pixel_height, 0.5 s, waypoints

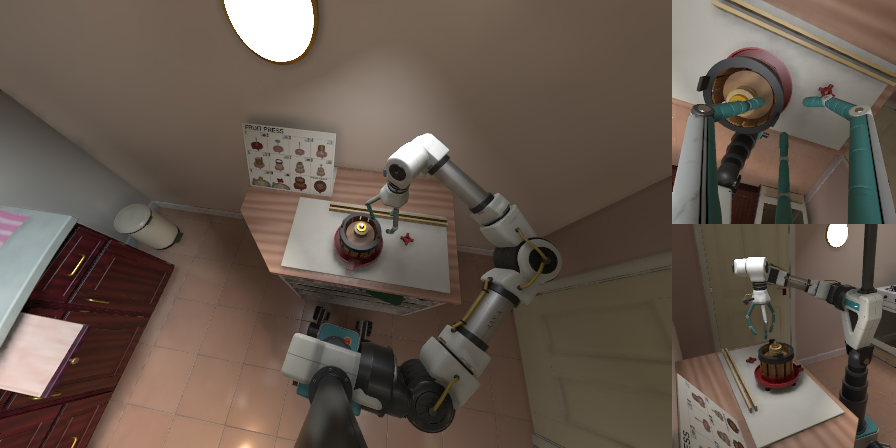R 171 717 370, 1 100 -2, 95 -1 -32, 67, tips 0 -40 200, 34 20 199, -34 20 200. Base. Camera 946, 0 90 44, 100 0 0

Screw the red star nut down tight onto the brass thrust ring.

R410229119501427501501t500500500i500500500m500500500 B500500500
